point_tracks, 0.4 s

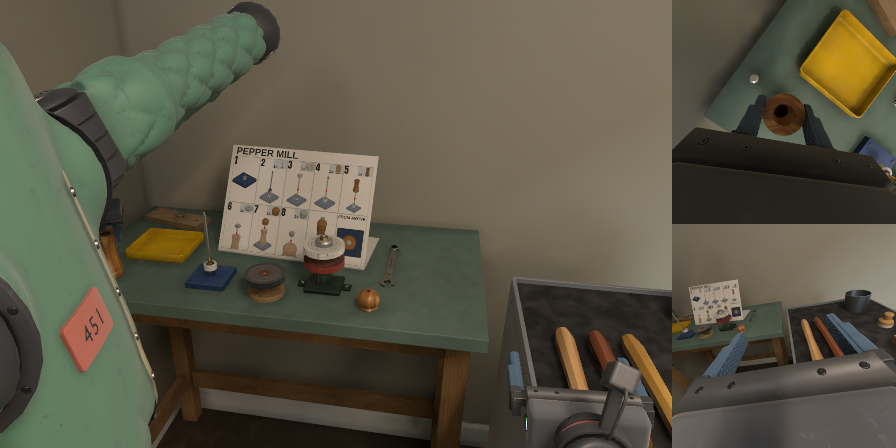R 275 170 653, 22 -35 91, 97 1 -23, 110. L -580 34 1388, -10 62 78, 97 -11 22, 49. Base. Camera 721, -1 -91 -42
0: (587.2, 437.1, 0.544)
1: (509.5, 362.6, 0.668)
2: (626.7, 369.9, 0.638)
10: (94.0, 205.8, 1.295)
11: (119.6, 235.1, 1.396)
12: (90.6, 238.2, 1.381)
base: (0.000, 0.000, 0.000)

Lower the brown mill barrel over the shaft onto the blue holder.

0: (586.9, 436.9, 0.544)
1: (509.3, 362.3, 0.668)
2: (626.4, 369.6, 0.639)
10: (94.2, 196.0, 1.284)
11: (117.8, 226.3, 1.384)
12: (92.9, 228.9, 1.371)
